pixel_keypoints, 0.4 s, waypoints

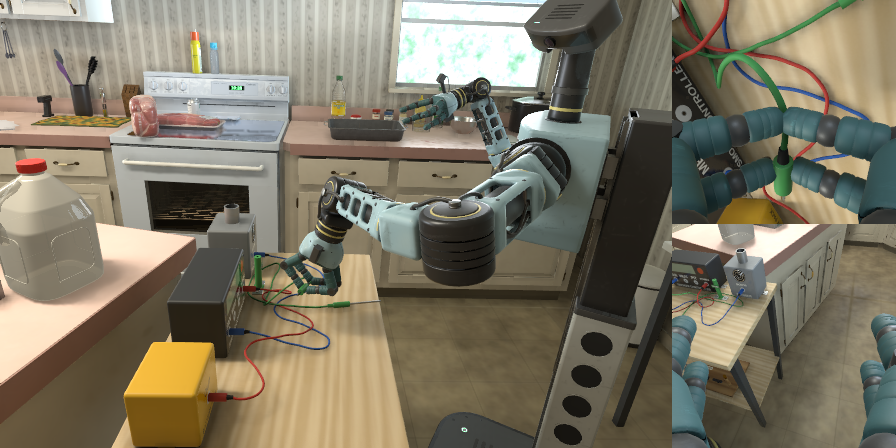R 238 -319 1351, -89 42 -17, -33 -34 88, 112, tips 19 -66 131, 19 66 131, -19 66 131, -19 -66 131. L -62 136 923, -35 85 40, 87 45 -20, 0, tips 19 5 107, 19 -6 107, -19 -12 107, -19 11 108. Base. Camera 567, 4 -92 -39

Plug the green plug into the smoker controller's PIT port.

R611318500 L473527513459604508455595519t500491493i500513489m500514490r500486489 B500500500
